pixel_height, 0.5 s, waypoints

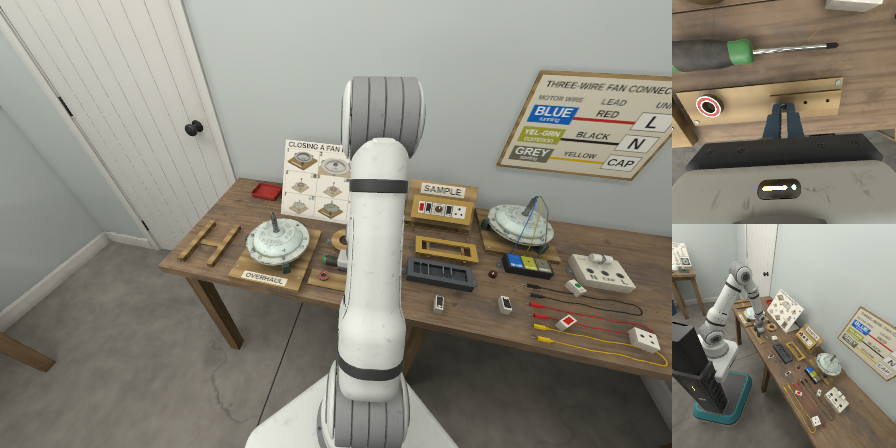R 63 694 482, 0 100 1, 97 0 -24, 8. Base. Head -35 43. Camera 706, 0 68 74, 100 0 0

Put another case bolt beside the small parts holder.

R355282012500500500510 B500500500
